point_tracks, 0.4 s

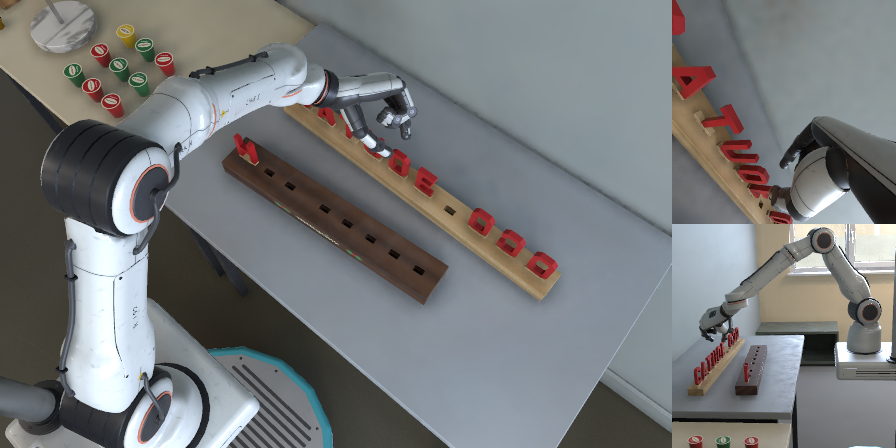R 117 -166 1067, 52 69 51, 66 -70 27, 17, tips 21 40 176, 21 95 178, 9 62 105, -14 57 94, -30 56 84. Base. Camera 1035, -2 -43 -90
0: (364.6, 90.5, 1.006)
1: (387.9, 145.7, 1.062)
2: (399.8, 133.5, 1.072)
3: (0.021, 0.040, 0.176)
4: (0.021, 0.095, 0.178)
5: (0.009, 0.062, 0.105)
6: (-0.014, 0.057, 0.094)
7: (-0.030, 0.056, 0.084)
base: (0.000, 0.000, 0.000)

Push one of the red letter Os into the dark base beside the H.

0: (369.4, 94.0, 1.014)
1: (393.0, 148.2, 1.070)
2: (404.7, 135.9, 1.080)
3: (0.022, 0.040, 0.176)
4: (0.021, 0.094, 0.177)
5: (0.008, 0.062, 0.106)
7: (-0.031, 0.056, 0.084)
